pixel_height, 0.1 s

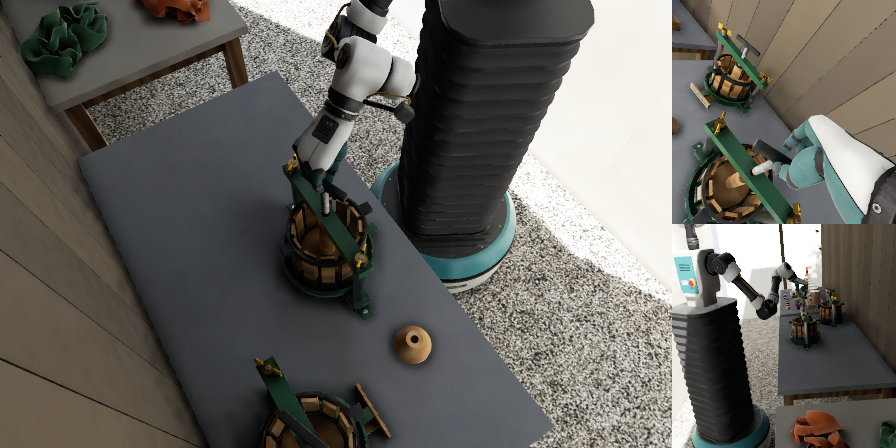R -29 784 521, -6 100 -5, -62 -8 -78, 2, tips 15 35 124, 16 60 125, 7 45 63, -10 43 56, -22 41 51. Base. Camera 1104, -1 87 48, 100 1 0

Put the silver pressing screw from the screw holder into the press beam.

R323182318500500500498t503526489i505474488m500500500r500500500l500500500 B500500500
